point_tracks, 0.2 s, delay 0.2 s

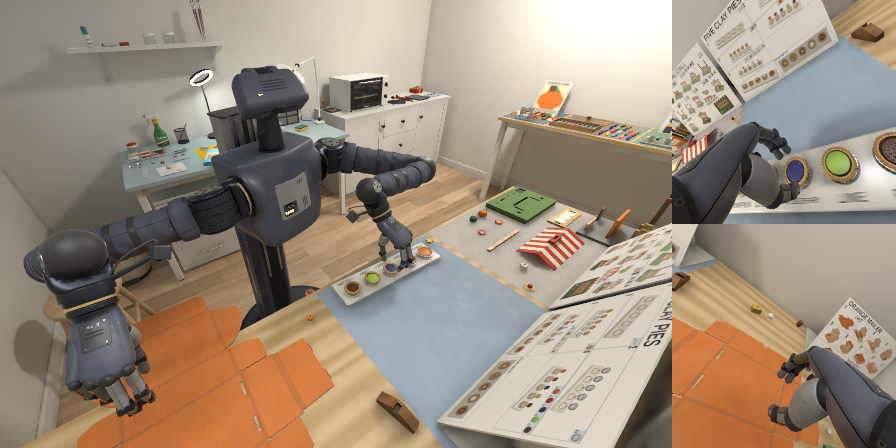R -305 250 443, 2 82 57, 48 49 -72, 39, tips 15 20 125, 23 74 126, 6 74 126, -10 40 66, -21 39 60. L 167 111 823, 3 82 57, -77 -35 54, 41, tips 15 -18 125, 25 -74 126, 6 -73 125, -10 -41 61, -22 -40 56. Base. Camera 621, -3 -82 -57
0: (104.2, 336.9, 0.374)
1: (142.3, 365.1, 0.464)
2: (141.8, 399.0, 0.421)
3: (0.015, 0.020, 0.125)
4: (0.023, 0.074, 0.126)
5: (0.006, 0.074, 0.126)
6: (-0.010, 0.040, 0.066)
7: (-0.021, 0.039, 0.060)
10: (395.8, 227.6, 0.754)
11: (383.0, 256.4, 0.839)
12: (401.1, 265.1, 0.807)
13: (0.015, -0.018, 0.125)
14: (0.025, -0.074, 0.126)
15: (0.006, -0.073, 0.125)
16: (-0.010, -0.041, 0.061)
17: (-0.022, -0.040, 0.056)
base: (0.000, 0.000, 0.000)

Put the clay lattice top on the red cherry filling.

0: (104.2, 336.7, 0.374)
1: (142.3, 364.9, 0.464)
2: (141.7, 398.9, 0.421)
3: (0.015, 0.019, 0.125)
7: (-0.021, 0.039, 0.059)
10: (402.9, 222.3, 0.743)
11: (389.4, 252.2, 0.828)
12: (407.6, 260.6, 0.796)
13: (0.015, -0.020, 0.125)
14: (0.024, -0.074, 0.126)
15: (0.006, -0.074, 0.125)
16: (-0.010, -0.041, 0.064)
17: (-0.021, -0.038, 0.058)
